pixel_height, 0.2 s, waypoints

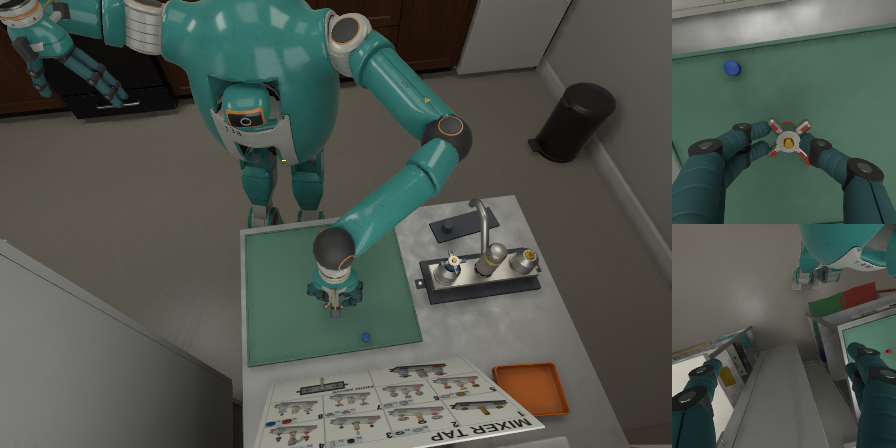R -485 488 572, 0 100 0, 99 0 -13, 126, tips 0 -75 146, 12 74 147, -12 74 147. L -10 809 284, 0 100 -1, -100 0 4, 28, tips 0 23 145, 12 -21 146, -12 -23 146. Base. Camera 877, -1 86 50, 100 1 0

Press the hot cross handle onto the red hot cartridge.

R080092389 L356288089501488500485t500486495i500511497m500511497 B500500500
